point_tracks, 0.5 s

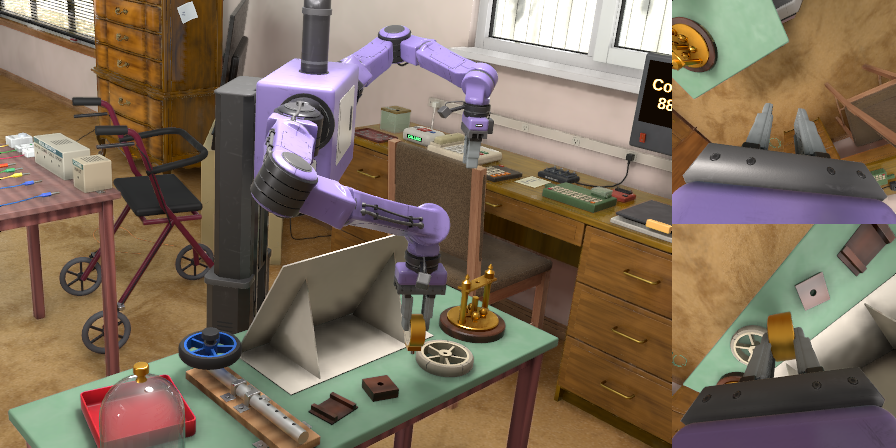R 159 198 1610, -6 93 35, -99 -2 -13, 29. L 350 -164 2093, -5 93 36, -5 -36 93, 32. Base. Camera 884, 6 -93 -35
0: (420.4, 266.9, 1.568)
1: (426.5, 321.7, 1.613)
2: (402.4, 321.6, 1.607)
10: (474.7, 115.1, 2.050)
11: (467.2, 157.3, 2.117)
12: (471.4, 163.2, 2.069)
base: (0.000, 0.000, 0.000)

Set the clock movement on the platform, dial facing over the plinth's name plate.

0: (466.3, 234.4, 1.628)
1: (464.0, 288.6, 1.669)
2: (454.4, 287.2, 1.672)
10: (474.6, 115.1, 2.050)
11: (467.1, 157.3, 2.118)
12: (471.3, 163.1, 2.069)
